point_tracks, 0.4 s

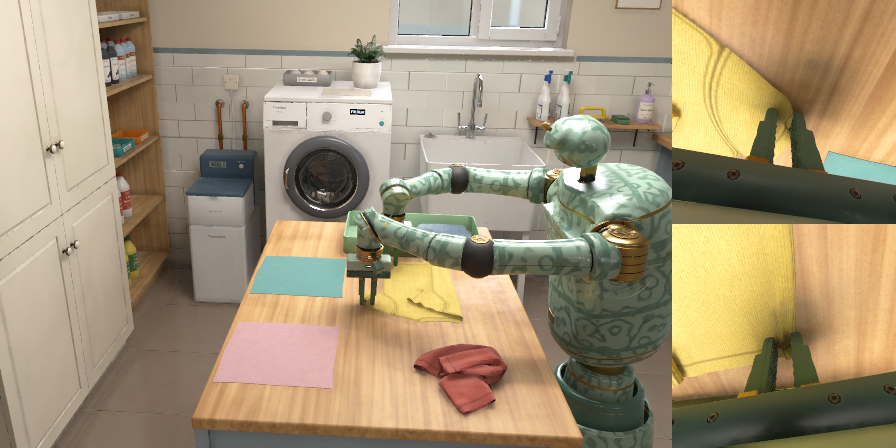R 162 111 1844, -2 93 36, -100 -2 0, 16. L 81 196 1618, -2 93 37, -100 -3 2, 16. Base. Camera 778, 1 -93 -36
0: (391.9, 222.6, 1.801)
1: (396.0, 260.6, 1.844)
2: (383.7, 260.4, 1.844)
10: (367.9, 256.5, 1.574)
11: (359.3, 298.4, 1.618)
12: (373.1, 298.8, 1.617)
base: (0.000, 0.000, 0.000)

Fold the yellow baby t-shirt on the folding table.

0: (392.4, 222.9, 1.801)
1: (396.5, 260.9, 1.844)
2: (384.2, 260.6, 1.844)
10: (368.5, 256.6, 1.574)
11: (359.8, 298.5, 1.618)
12: (373.7, 298.9, 1.618)
